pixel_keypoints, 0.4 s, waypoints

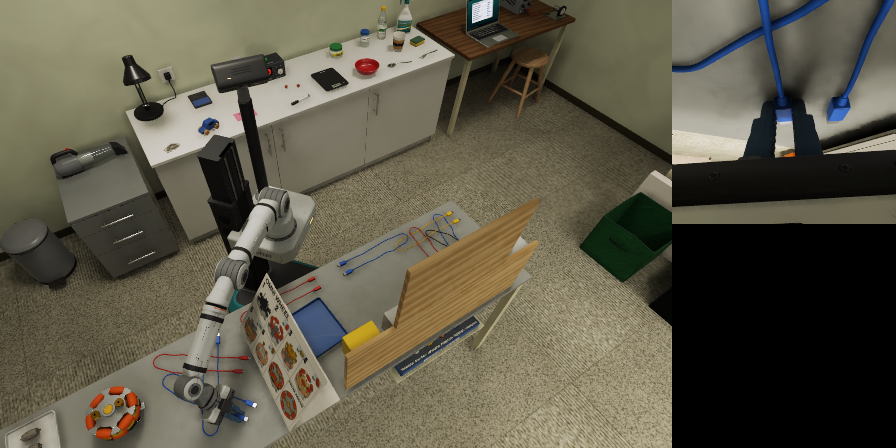R -323 638 1366, 56 64 53, 30 -75 59, 14. Base. Camera 1481, -1 -62 -78

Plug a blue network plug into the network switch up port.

R369742417395776416399767411
